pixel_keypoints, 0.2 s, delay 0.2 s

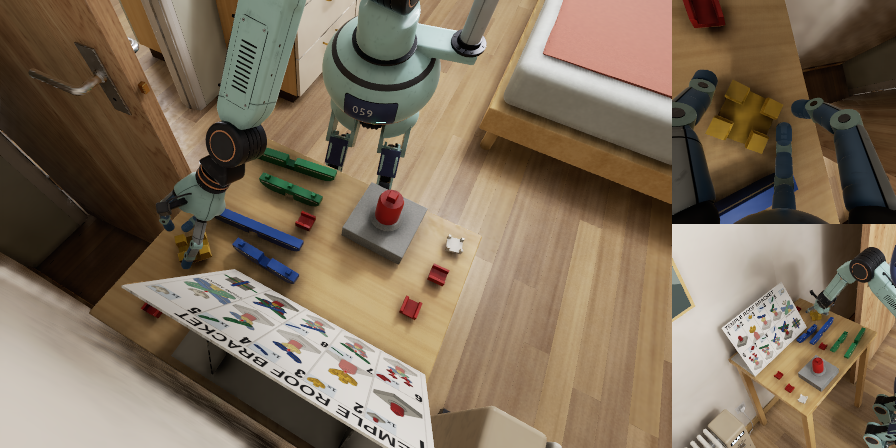R -313 11 733, -61 58 55, -37 -81 45, 59, tips 0 -77 147, 15 9 147, -15 9 147. Camera 709, 5 -50 -87

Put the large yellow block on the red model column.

R371461524351537524345493520i500500500m500500500
